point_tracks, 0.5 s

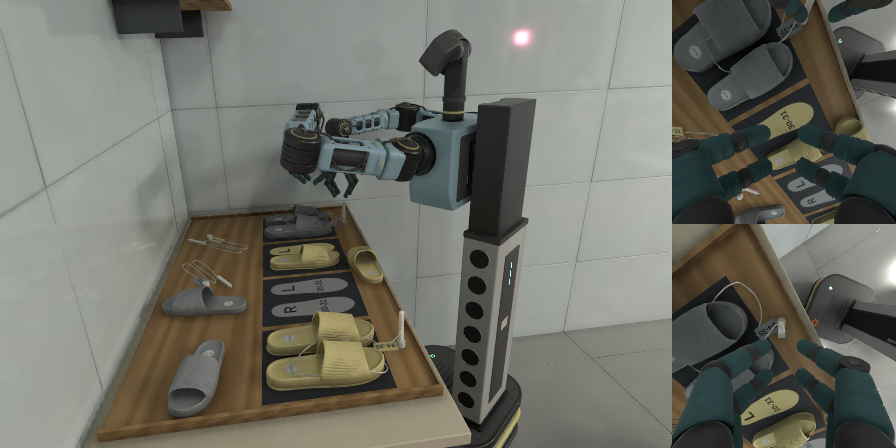R 21 -110 1552, 6 94 35, 93 8 -36, 26, tips 19 -21 131, 19 21 131, -19 20 131, -19 -20 131. L -75 -123 1410, 3 93 36, 93 10 -35, 23, tips 19 19 109, 19 -19 109, -19 -19 109, -19 19 109. Base. Camera 599, -3 -93 -37
0: (339.0, 157.4, 1.510)
1: (334.8, 191.1, 1.560)
2: (347.1, 191.7, 1.544)
3: (0.019, -0.021, 0.131)
4: (0.019, 0.021, 0.131)
5: (-0.019, 0.020, 0.131)
6: (-0.019, -0.020, 0.131)
10: (309.3, 146.7, 1.367)
11: (317.6, 184.8, 1.402)
12: (305.3, 183.8, 1.417)
13: (0.019, 0.019, 0.109)
14: (0.019, -0.019, 0.109)
15: (-0.019, -0.019, 0.109)
16: (-0.019, 0.019, 0.109)
base: (0.000, 0.000, 0.000)

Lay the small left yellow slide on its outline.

0: (338.8, 156.2, 1.508)
1: (334.7, 189.9, 1.558)
2: (347.0, 190.5, 1.542)
10: (309.3, 146.7, 1.367)
11: (317.6, 184.8, 1.403)
12: (305.2, 183.8, 1.418)
14: (0.019, -0.020, 0.110)
15: (-0.019, -0.018, 0.109)
16: (-0.019, 0.018, 0.109)
base: (0.000, 0.000, 0.005)
